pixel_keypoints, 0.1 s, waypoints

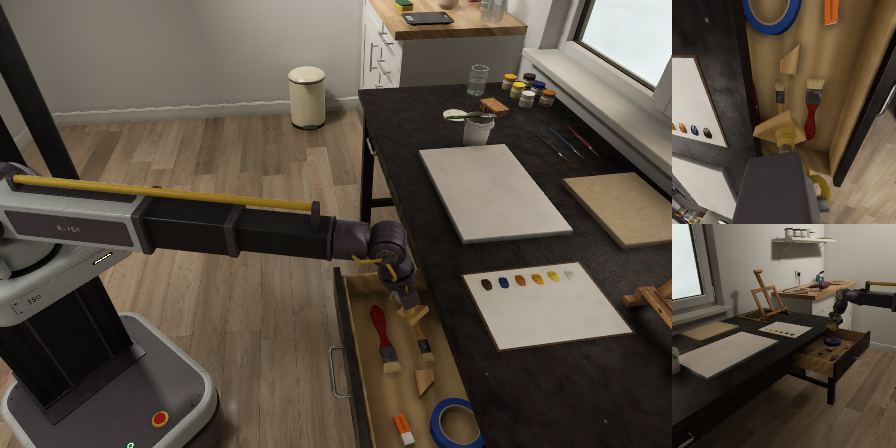R 151 180 917, 30 74 60, -89 44 -9, 0. Camera 915, 0 -76 -65

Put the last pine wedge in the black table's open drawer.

R553610477568665480559671479
